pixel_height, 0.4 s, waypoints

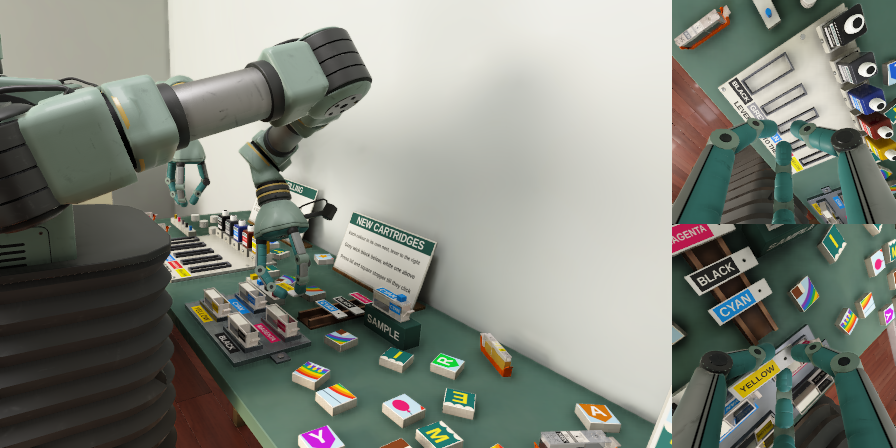R -55 321 768, 28 87 -40, -46 -24 -85, 22, tips 0 -19 146, 15 9 146, -17 10 147. L -345 261 1131, 0 100 0, 83 0 55, 17, tips 0 16 147, 14 -8 147, -14 -9 146. Base. Camera 390, 1 26 97, 100 -5 0

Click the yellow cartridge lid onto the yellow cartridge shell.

R232282069504499502495t500502499i498499499m503497498 L185198129500500500501t500500500i500500499m500501499 B500500500
